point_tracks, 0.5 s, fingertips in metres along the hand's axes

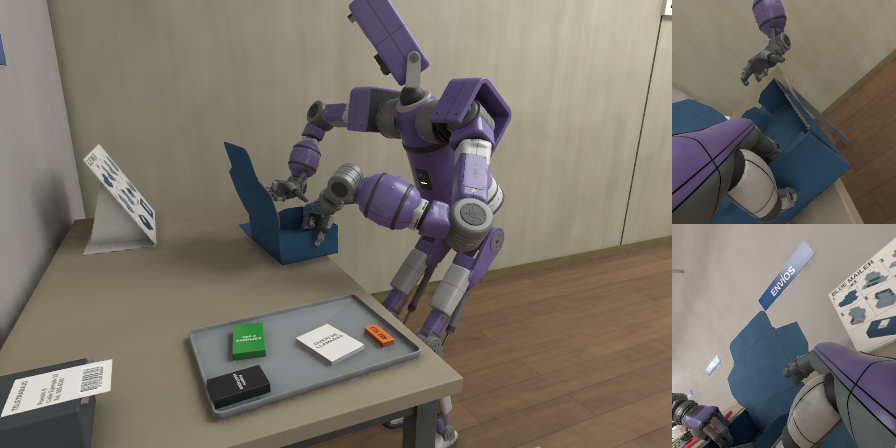R -154 -93 1465, 40 42 -81, -84 -19 -51, 96, tips 15 -13 123, 24 106 124, 6 107 126, -10 40 70. L -56 46 1183, -23 93 29, 45 36 -81, 4, tips 16 -39 122, 23 -57 124, 8 -57 124, -10 -43 56. Base. Camera 1230, -1 -96 -29
0: (277.4, 182.2, 1.563)
1: (303.6, 198.6, 1.495)
2: (272.2, 190.7, 1.436)
3 thumb: (0.015, -0.013, 0.123)
4 index: (0.024, 0.106, 0.124)
5 middle: (0.006, 0.107, 0.126)
6 ring: (-0.010, 0.040, 0.070)
10: (324.0, 197.5, 1.148)
11: (315.9, 242.1, 1.173)
12: (312.2, 238.5, 1.192)
13 thumb: (0.016, -0.039, 0.122)
14 index: (0.023, -0.057, 0.124)
15 middle: (0.008, -0.057, 0.124)
16 ring: (-0.010, -0.043, 0.056)
base: (0.000, 0.000, 0.000)

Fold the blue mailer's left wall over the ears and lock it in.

0: (277.4, 182.2, 1.563)
1: (303.7, 198.6, 1.495)
2: (272.2, 190.7, 1.436)
3 thumb: (0.016, -0.013, 0.123)
4 index: (0.024, 0.107, 0.124)
5 middle: (0.006, 0.107, 0.125)
6 ring: (-0.010, 0.040, 0.067)
10: (328.0, 197.1, 1.151)
11: (319.5, 241.0, 1.180)
12: (316.7, 238.0, 1.197)
13 thumb: (0.018, -0.062, 0.111)
14 index: (0.021, -0.047, 0.120)
15 middle: (0.006, -0.043, 0.117)
